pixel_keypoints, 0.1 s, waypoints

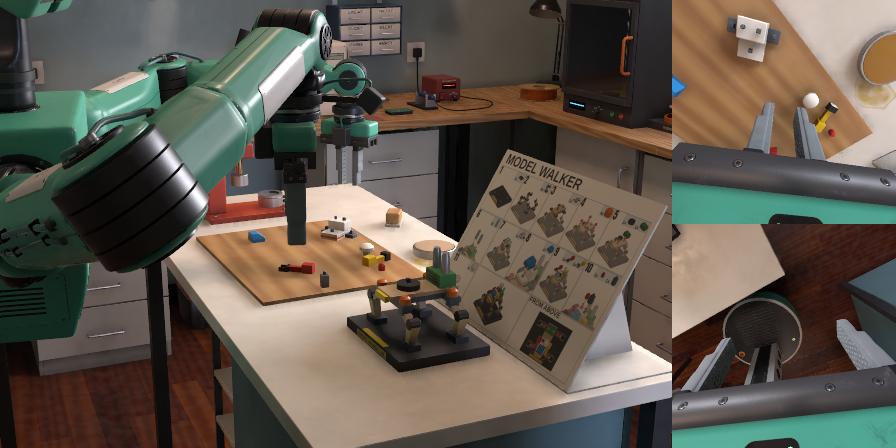R -48 -5 1130, 1 96 29, 7 28 -96, 110. L 28 -94 1977, 0 96 27, 88 13 -46, 22. Base. Camera 1425, -1 -96 -28

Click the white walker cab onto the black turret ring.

R456343499 L502366540511450539494447539 B500500499
